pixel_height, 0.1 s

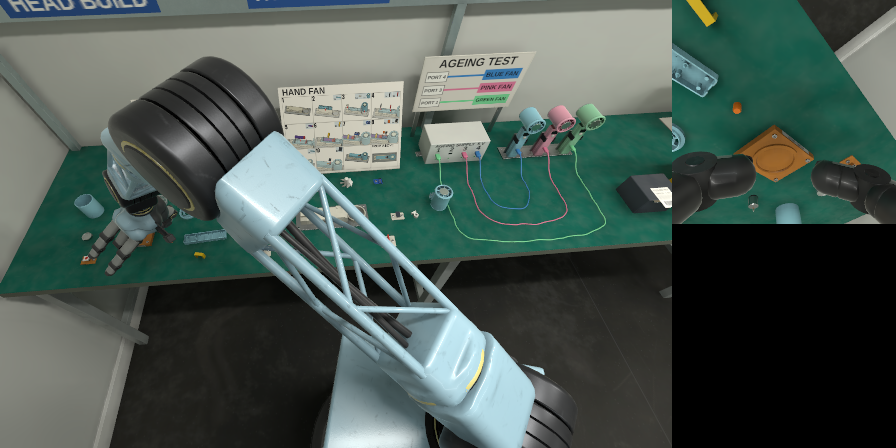R -518 765 468, -37 92 11, -60 -14 -79, 36, tips 0 -31 158, 30 125 156, 0 28 160, -30 125 156. Camera 908, 0 83 55, 100 0 0

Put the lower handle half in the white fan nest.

R157229143503479490500t500501500i500500500m500500500r500500500
